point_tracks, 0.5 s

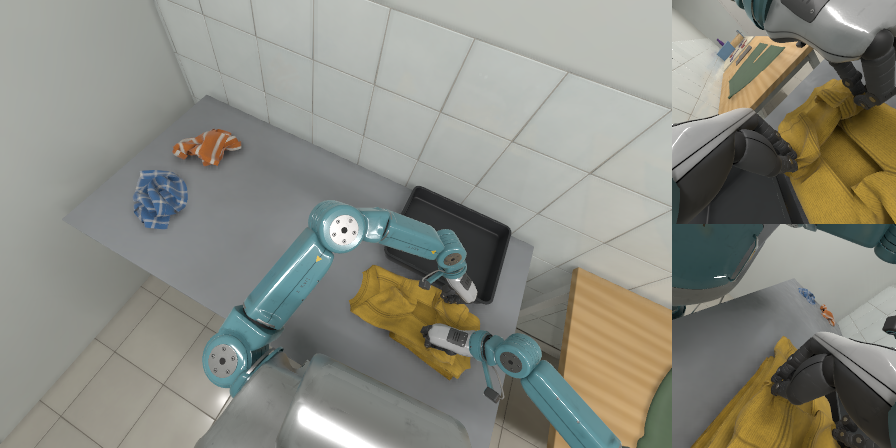R 243 308 792, -13 44 89, -86 -50 13, 0, tips 14 38 124, 21 49 125, 4 48 124. L 311 205 852, -12 44 89, -86 -50 13, 0, tips 14 -37 126, 21 -49 125, 6 -51 126. Base. Camera 1692, 7 -47 -88
0: (450.0, 336.7, 0.686)
1: (432.2, 344.0, 0.791)
2: (425.3, 339.8, 0.794)
3: (0.014, 0.038, 0.124)
4: (0.021, 0.049, 0.125)
5: (0.004, 0.048, 0.124)
10: (468.7, 285.4, 0.746)
11: (443.3, 294.8, 0.854)
12: (449.8, 298.6, 0.851)
13: (0.014, -0.037, 0.126)
14: (0.021, -0.049, 0.125)
15: (0.006, -0.051, 0.126)
base: (0.000, 0.000, 0.000)

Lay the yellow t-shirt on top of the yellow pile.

0: (449.1, 336.3, 0.686)
1: (436.4, 346.3, 0.788)
2: (429.2, 342.2, 0.792)
3: (0.020, 0.076, 0.104)
4: (0.018, 0.024, 0.111)
5: (0.005, 0.037, 0.117)
10: (467.9, 285.2, 0.746)
11: (446.6, 297.1, 0.852)
12: (453.5, 300.7, 0.848)
13: (0.020, -0.080, 0.103)
14: (0.017, -0.023, 0.111)
15: (0.005, -0.036, 0.118)
